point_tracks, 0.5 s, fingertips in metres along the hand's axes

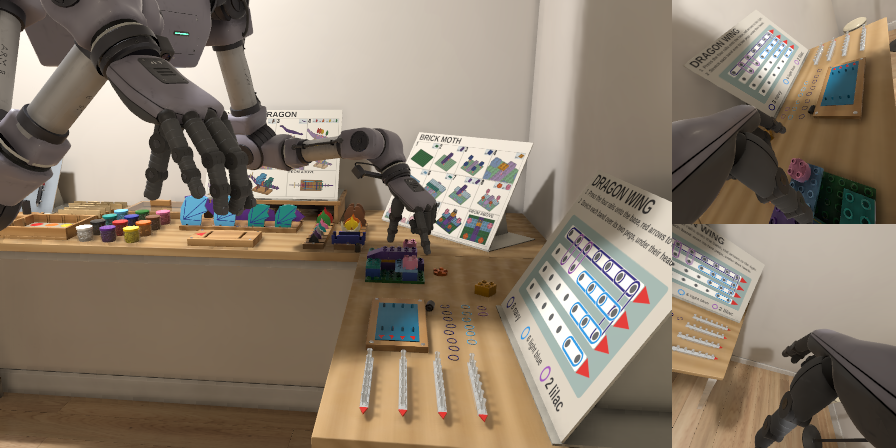R -143 -31 559, 1 97 24, 88 11 -46, 96, tips 15 -12 123, 26 105 124, 5 106 125, -16 106 122, -40 102 103. L 158 39 1171, 1 98 22, -63 -16 76, 71, tips 15 12 123, 26 -104 125, 5 -43 77, -11 -40 66, -27 -38 59. Base. Camera 414, -1 -97 -25
0: (184.9, 69.9, 0.530)
1: (152.3, 188.3, 0.586)
2: (239.7, 197.7, 0.532)
3 thumb: (0.015, -0.012, 0.123)
4 index: (0.026, 0.105, 0.124)
5 middle: (0.005, 0.106, 0.125)
6 ring: (-0.016, 0.106, 0.122)
7 little: (-0.040, 0.102, 0.103)
10: (410.7, 185.4, 1.145)
11: (394.1, 237.5, 1.205)
12: (425.5, 245.7, 1.136)
13 thumb: (0.015, 0.012, 0.123)
14 index: (0.026, -0.104, 0.125)
15 middle: (0.005, -0.043, 0.077)
16 ring: (-0.011, -0.040, 0.066)
17 little: (-0.027, -0.038, 0.059)
base: (0.000, 0.000, 0.000)

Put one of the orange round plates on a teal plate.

10: (416.9, 185.3, 1.153)
11: (403.3, 237.8, 1.207)
12: (428.1, 244.1, 1.152)
13 thumb: (0.015, -0.002, 0.125)
14 index: (0.024, -0.088, 0.124)
15 middle: (0.005, -0.043, 0.074)
